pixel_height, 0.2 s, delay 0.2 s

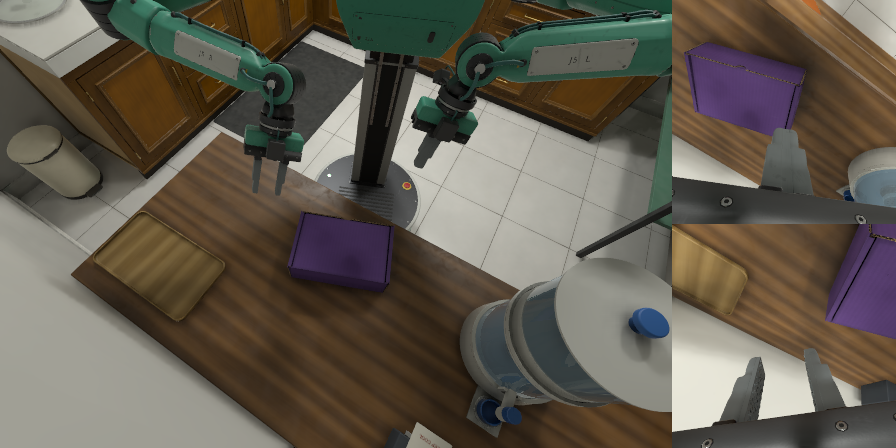R -132 562 376, -22 81 -55, 94 33 11, 37. L 194 524 425, -25 93 -27, 96 21 -17, 0. Base. Camera 806, 2 89 46, 100 -3 0

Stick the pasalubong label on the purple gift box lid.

R269187245500500501500 L423161281500500501501 B512587474
